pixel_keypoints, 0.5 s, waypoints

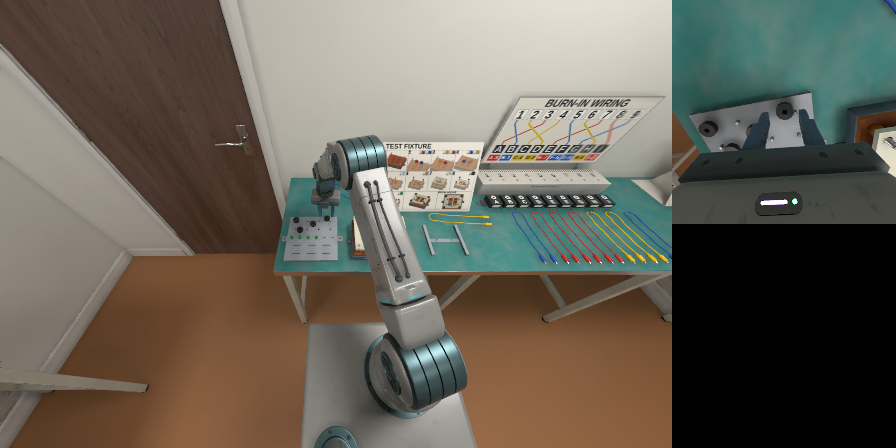R -41 -46 964, 0 63 78, 99 8 -6, 40. Base. Camera 1572, 0 -63 -78

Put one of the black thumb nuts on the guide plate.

R490457516484486515496489514 B500500500
